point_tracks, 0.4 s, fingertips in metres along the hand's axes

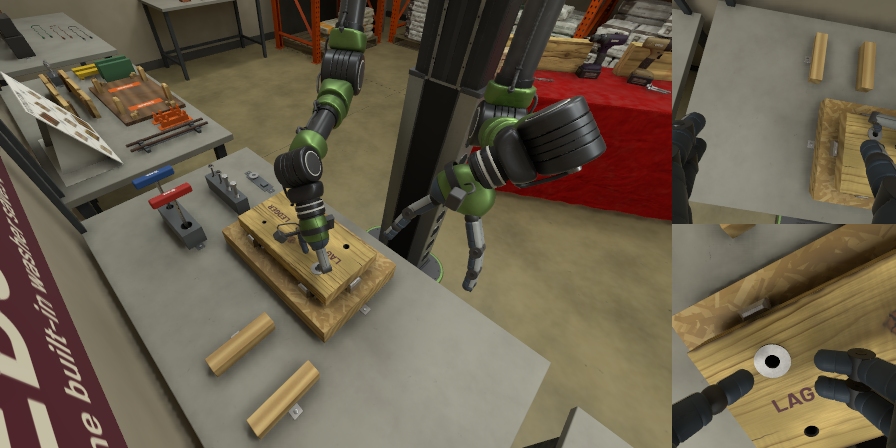R -50 87 725, -3 68 73, -43 -67 61, 44, tips 0 -31 129, 12 30 131, -12 30 131. L 153 50 494, -32 86 40, -77 -48 43, 126, tips 0 75 145, 12 -73 147, -12 -74 147. Base. Camera 1525, 2 -68 -73
0: (312.6, 225.3, 0.637)
1: (319.3, 269.3, 0.705)
2: (309.0, 249.5, 0.744)
3 thumb: (0.000, -0.031, 0.129)
4 index: (0.012, 0.030, 0.131)
5 middle: (-0.012, 0.030, 0.131)
10: (463.8, 187.0, 0.447)
11: (390.4, 231.4, 0.525)
12: (470.5, 278.3, 0.463)
13 thumb: (0.000, 0.075, 0.145)
14 index: (0.012, -0.073, 0.147)
15 middle: (-0.012, -0.074, 0.147)
base: (0.000, 0.000, 0.000)

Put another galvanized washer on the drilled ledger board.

0: (303.4, 188.2, 0.703)
1: (307.3, 232.6, 0.768)
2: (297.8, 216.3, 0.807)
4 index: (0.012, 0.030, 0.130)
10: (463.6, 186.4, 0.447)
11: (390.3, 230.9, 0.526)
12: (470.4, 277.6, 0.463)
14 index: (0.012, -0.074, 0.146)
